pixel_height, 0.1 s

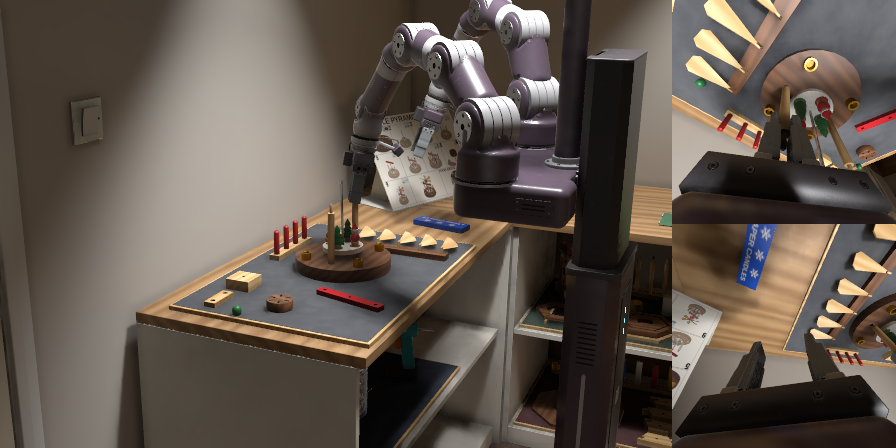R 228 495 2425, -34 94 0, 0 0 -100, 56. L 48 555 2141, -17 99 -1, 7 0 -100, 15. Base. Camera 728, 0 28 96, 100 0 0

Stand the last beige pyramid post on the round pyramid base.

R417149233 L353198168500500500485 B500500500
